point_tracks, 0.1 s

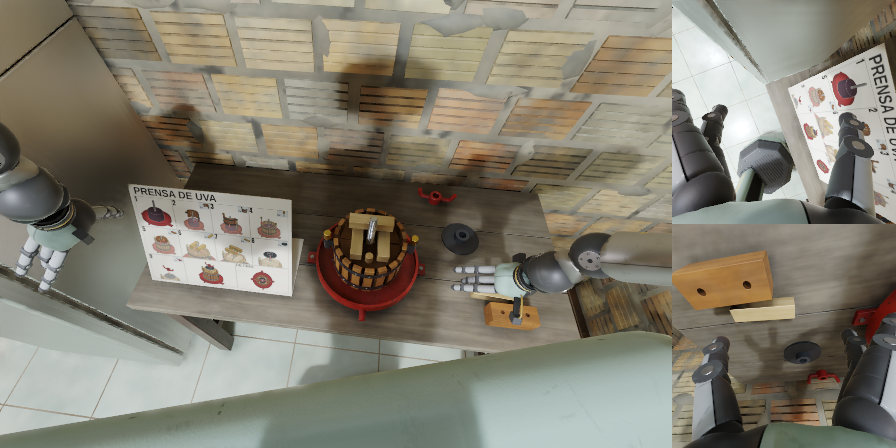R 406 157 791, 5 30 95, -98 -15 10, 126, tips 0 -75 145, 23 103 129, 0 74 146, -23 101 131. L -499 30 619, -36 31 88, 51 -72 47, 126, tips 0 76 145, 23 -102 129, 0 -74 146, -23 -101 130. Base. Camera 869, 0 -54 -84
0: (519.0, 278.7, 0.677)
1: (524.5, 289.8, 0.784)
2: (465.2, 279.9, 0.798)
3: (0.000, -0.075, 0.145)
4: (0.023, 0.103, 0.129)
5: (0.000, 0.074, 0.146)
6: (-0.023, 0.101, 0.131)
10: (59.3, 218.6, 0.514)
11: (115.3, 212.5, 0.653)
12: (49.6, 267.0, 0.585)
13: (0.000, 0.076, 0.145)
14: (0.023, -0.102, 0.129)
15: (0.000, -0.074, 0.146)
16: (-0.023, -0.101, 0.130)
base: (0.000, 0.000, 0.000)

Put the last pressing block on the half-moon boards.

0: (526.5, 277.6, 0.702)
1: (531.1, 289.2, 0.809)
2: (473.4, 279.2, 0.824)
3: (0.000, -0.076, 0.145)
6: (-0.023, 0.102, 0.129)
10: (59.3, 218.6, 0.513)
11: (115.3, 212.4, 0.653)
12: (49.6, 267.0, 0.585)
15: (0.000, -0.074, 0.147)
16: (-0.023, -0.102, 0.129)
